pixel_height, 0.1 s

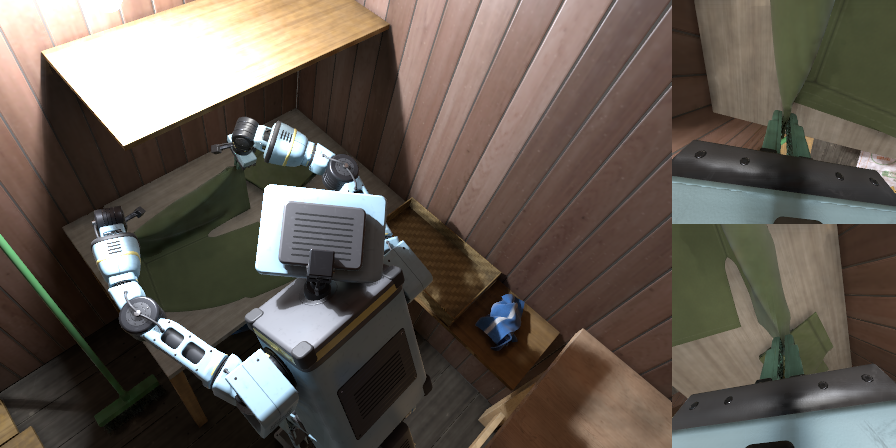R -201 1185 1066, -19 95 24, -55 -31 77, 5. L -544 1299 802, -17 95 25, 55 30 -78, 8. Base. Camera 1446, 9 81 58, 99 -11 0

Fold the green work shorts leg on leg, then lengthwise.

R238163261500500500498 L120241147500500500497 B500500500
